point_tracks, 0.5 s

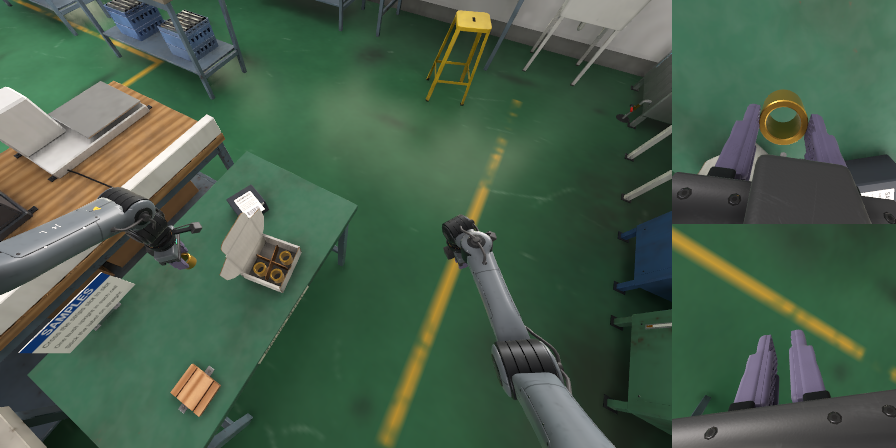R 435 133 879, 40 56 72, 16 73 -66, 16. L -480 107 790, -11 49 87, -32 -84 44, 44. Base. Head 0 63. Camera 1744, 0 -45 -89
0: (458.5, 243.9, 0.793)
1: (457.7, 256.9, 0.891)
2: (462.8, 265.6, 0.867)
10: (162.7, 240.7, 0.686)
11: (180.7, 248.1, 0.804)
12: (181.7, 266.6, 0.776)
base: (0.000, 0.000, 0.000)
head: (0.000, 1.099)

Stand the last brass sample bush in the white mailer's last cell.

0: (458.5, 243.8, 0.793)
1: (457.7, 256.9, 0.891)
2: (462.8, 265.5, 0.868)
10: (177.5, 213.3, 0.598)
11: (200.4, 226.8, 0.716)
12: (197.4, 244.4, 0.691)
head: (-0.001, 1.099)
